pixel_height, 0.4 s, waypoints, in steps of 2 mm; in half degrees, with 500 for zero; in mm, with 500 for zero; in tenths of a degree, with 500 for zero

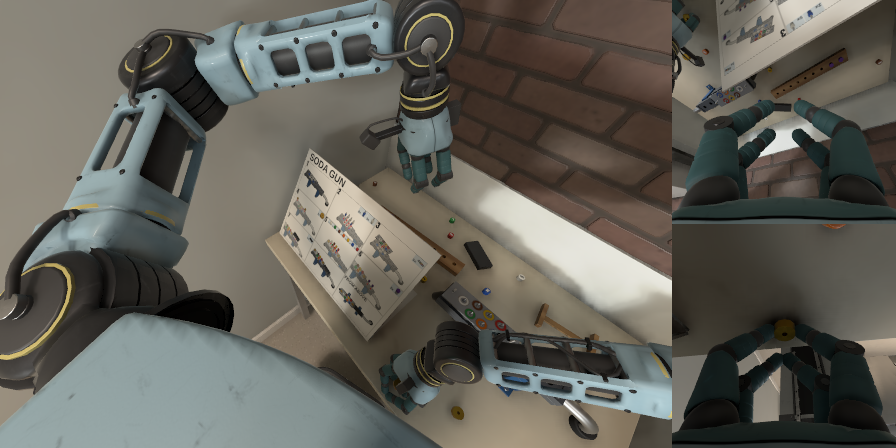R 125 625 27, -29 94 -18, 52 0 -86, 18, tips 19 -16 131, 19 18 131, -19 5 131, -19 -7 131. L 153 287 323, 27 96 5, -17 0 99, 19, tips 19 18 131, 19 -18 131, -19 -17 131, -19 17 131. Base. Camera 1497, 0 80 60, 100 0 0

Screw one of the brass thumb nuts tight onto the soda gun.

R393387436500500500485t500503500i500495499m500495498r500505498 L421176605500500500501t500500500i500500500m500500500r500500500 B500500500
